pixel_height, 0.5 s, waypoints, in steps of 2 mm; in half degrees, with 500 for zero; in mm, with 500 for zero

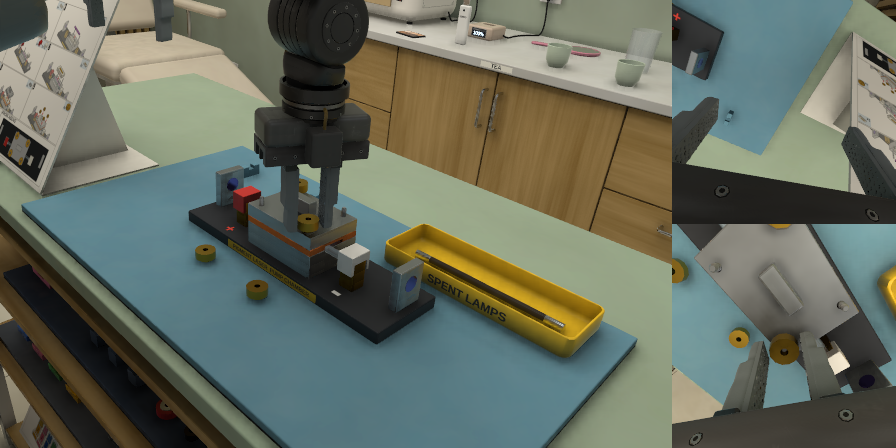R -9 309 582, 0 100 0, 93 0 36, 29. L -259 161 808, 0 100 0, -87 0 49, 110. Camera 1258, 3 48 88, 100 -7 0

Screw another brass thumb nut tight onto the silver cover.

R307216475500356500500 L128023549500500500500
